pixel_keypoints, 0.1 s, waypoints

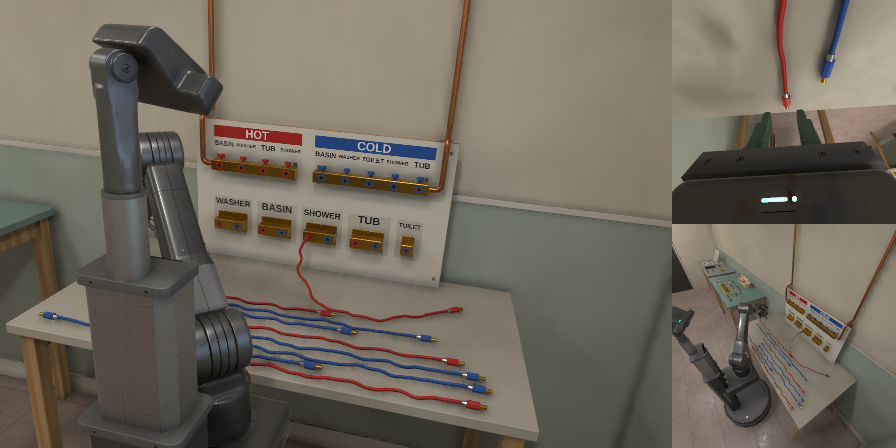R -653 84 1530, -54 75 38, -21 32 -92, 36. Base. Camera 1531, 6 -94 -34

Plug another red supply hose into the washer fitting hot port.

R294505507284544505273554505 B500500500
